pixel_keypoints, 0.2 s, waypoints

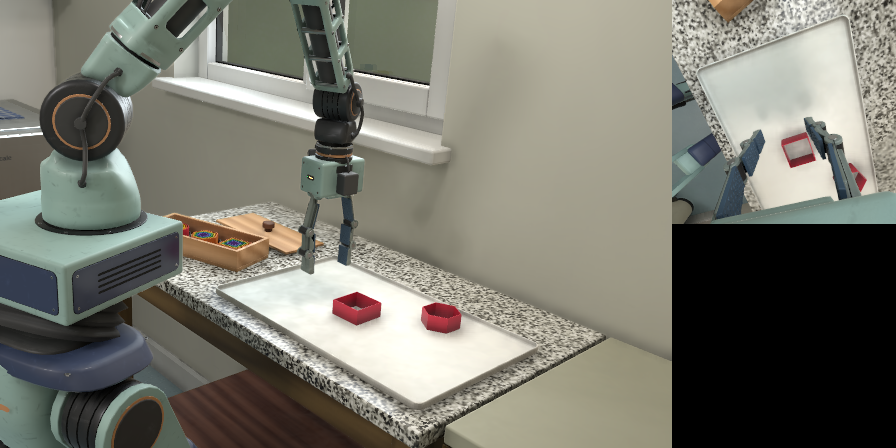R -16 59 1330, -7 95 31, 77 -15 62, 71. Base. Camera 557, 6 -95 -31

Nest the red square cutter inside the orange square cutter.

R515467479491573478528558481 B500500500
